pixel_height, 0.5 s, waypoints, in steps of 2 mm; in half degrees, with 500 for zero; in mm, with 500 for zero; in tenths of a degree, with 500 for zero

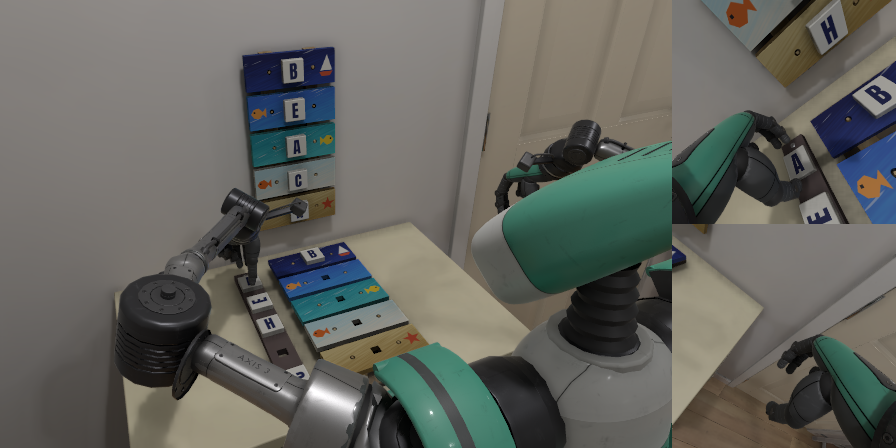R 371 532 928, 0 100 0, -41 0 91, 47, tips 15 15 124, 24 78 126, 6 78 125, -10 40 66, -22 39 59. L -181 615 848, 0 100 -1, 40 -1 -92, 50, tips 15 -14 124, 23 -79 125, 6 -80 125, -10 -40 66, -22 -40 60. Base. Camera 1617, 0 51 86, 100 0 0

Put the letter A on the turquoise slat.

R514213542500500500501t500500500i500500500m500500500r500500500l500500500 L248278489500500500490t500495500i500505500m500505500r500500500l500500500 B500500500
